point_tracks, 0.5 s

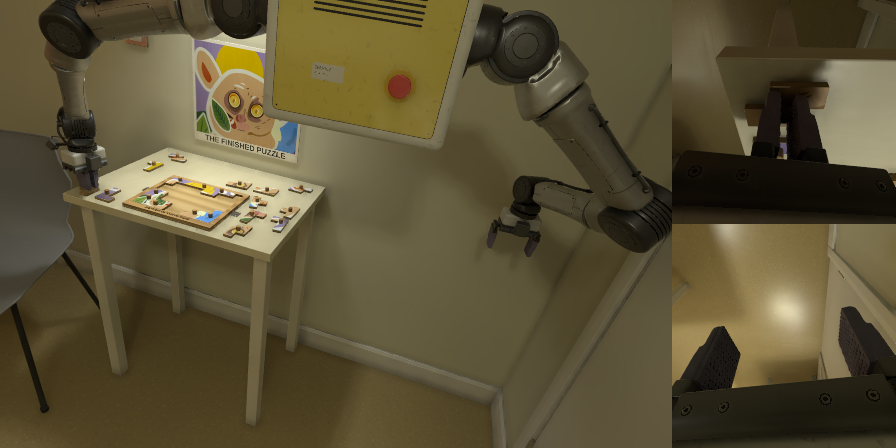R 485 61 1124, -14 86 49, 97 22 -11, 94. L -705 -116 1145, -14 86 48, 44 -38 81, 10. Base. Camera 1340, 14 -86 -49
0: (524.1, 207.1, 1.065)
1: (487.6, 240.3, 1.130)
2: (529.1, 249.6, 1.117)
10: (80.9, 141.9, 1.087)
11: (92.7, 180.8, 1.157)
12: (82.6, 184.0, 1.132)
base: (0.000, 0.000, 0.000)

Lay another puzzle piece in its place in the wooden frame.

0: (524.0, 207.1, 1.065)
1: (487.5, 240.2, 1.130)
2: (529.0, 249.5, 1.117)
10: (81.8, 132.8, 1.072)
11: (92.6, 173.3, 1.138)
12: (85.6, 175.3, 1.122)
